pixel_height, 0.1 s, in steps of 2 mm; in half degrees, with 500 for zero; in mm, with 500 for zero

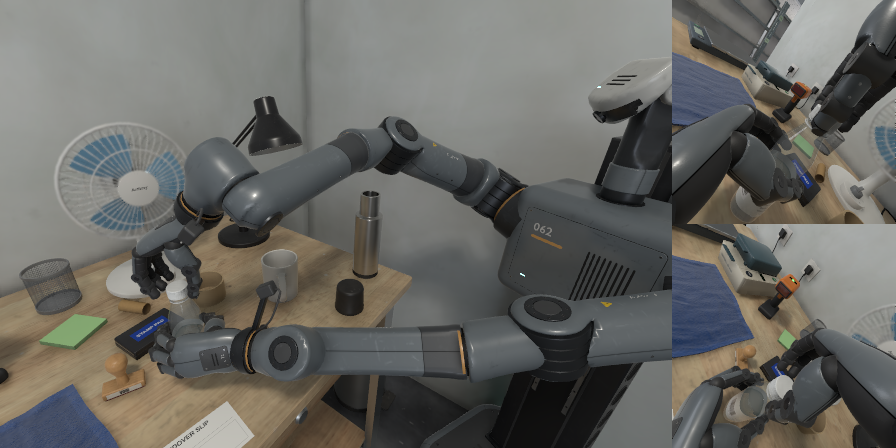R -251 312 409, 1 100 6, -99 1 11, 43, tips 17 17 124, 26 76 125, 6 77 125, -15 77 121. L -252 395 413, -59 28 76, 79 0 62, 41, tips 17 -14 124, 26 -70 124, 6 -74 124, -15 -73 121. Camera 1377, 1 43 90, 100 -2 0

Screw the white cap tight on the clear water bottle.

R174287533497453500501t500499500i500500500m500501500r500499500 L183326491500500500485t500485498i500507499m500504499r500502499
